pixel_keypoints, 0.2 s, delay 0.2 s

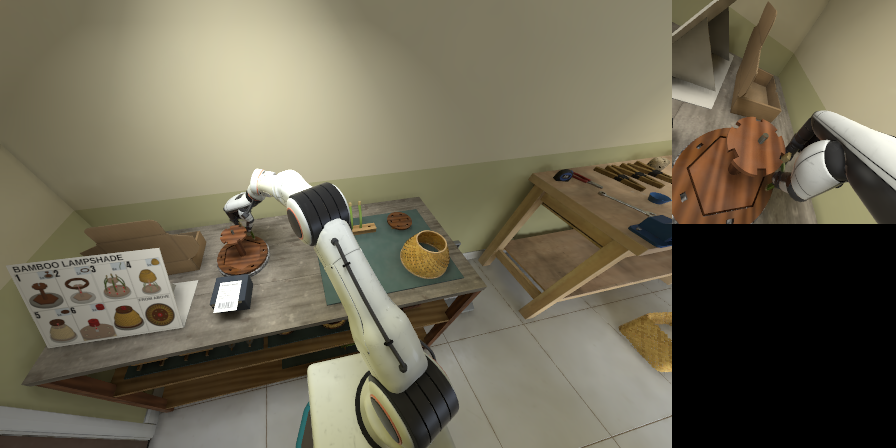R -390 15 960, -5 68 73, -95 -26 18, 1, tips 20 51 177, 23 82 179, 10 64 89, -14 61 79, -32 59 74. Base. Camera 822, 0 -71 -71

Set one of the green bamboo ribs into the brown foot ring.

R401473500412505499406502501t500498500i499504500m500499502r500498505l501499503 B500500500
